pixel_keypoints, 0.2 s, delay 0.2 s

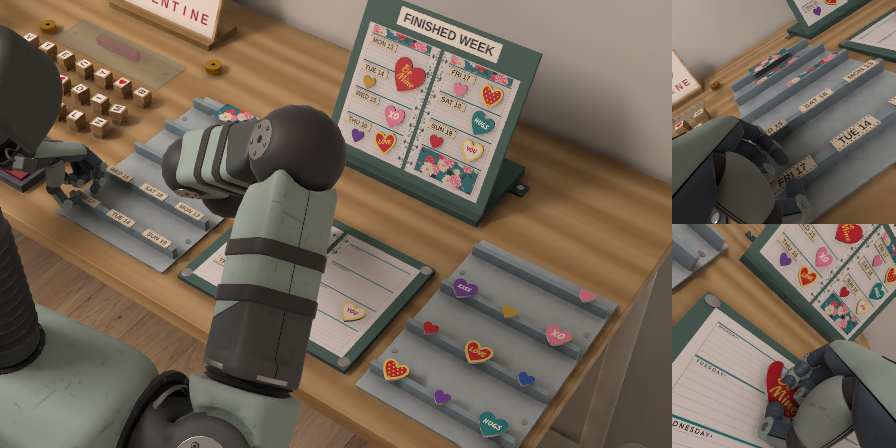R -49 25 1408, 3 67 74, 81 -45 38, 5, tips 14 26 91, 15 51 92, 6 36 61, -8 34 54. L -345 -34 1459, 30 82 49, -59 56 -58, 8, tips 14 -24 91, 15 -54 92, 5 -36 62, -8 -34 55. Base. Camera 1011, 0 -71 -70

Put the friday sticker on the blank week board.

R458435502454536501471522502t500499500i500501500m500500500r500500499 L214352501246469502258457499t500497499i500508499m500500500r500500500 B500500500
